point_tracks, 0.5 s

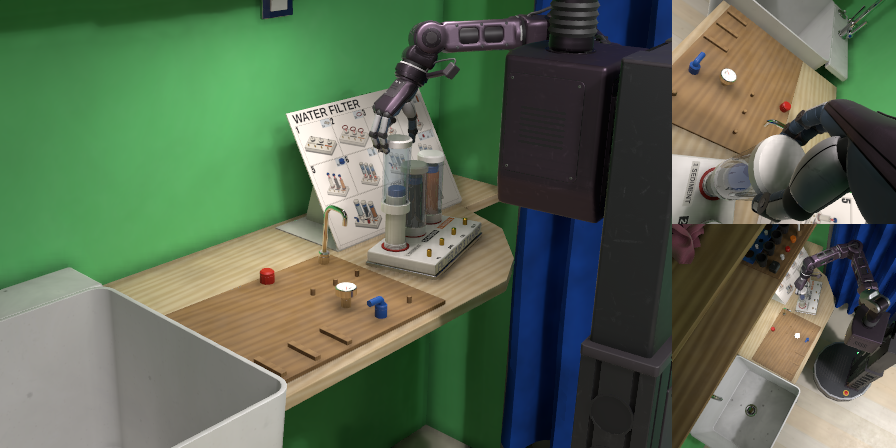R 118 -155 1731, 12 89 44, -84 33 -43, 49, tips 13 9 105, 20 71 105, 5 71 105, -8 36 47, -18 35 43. Base. Camera 733, 0 -93 -36
0: (391.0, 80.9, 1.678)
1: (411.7, 136.3, 1.746)
2: (382.1, 146.8, 1.716)
3: (0.013, 0.009, 0.105)
4: (0.020, 0.071, 0.105)
5: (0.005, 0.071, 0.105)
6: (-0.008, 0.036, 0.047)
7: (-0.018, 0.035, 0.043)
base: (0.000, 0.000, 0.000)

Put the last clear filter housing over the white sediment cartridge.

0: (390.4, 113.2, 1.700)
1: (407.8, 167.8, 1.764)
2: (384.7, 176.4, 1.741)
3: (0.014, 0.028, 0.102)
4: (0.019, 0.061, 0.104)
5: (0.005, 0.060, 0.103)
6: (-0.009, 0.036, 0.046)
